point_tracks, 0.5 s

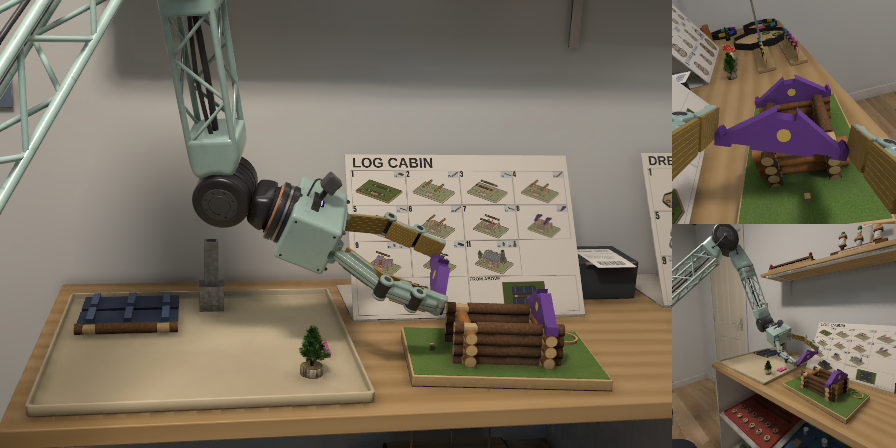R 149 76 1313, 92 37 14, -8 52 -85, 135. Base. Camera 1355, 3 -97 -25
0: (360.8, 243.9, 1.296)
1: (432.5, 245.0, 1.378)
2: (433.7, 303.7, 1.247)
base: (0.000, 0.000, 0.000)

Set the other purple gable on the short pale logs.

0: (383.0, 261.2, 1.298)
1: (451.2, 268.4, 1.380)
2: (465.3, 302.3, 1.238)
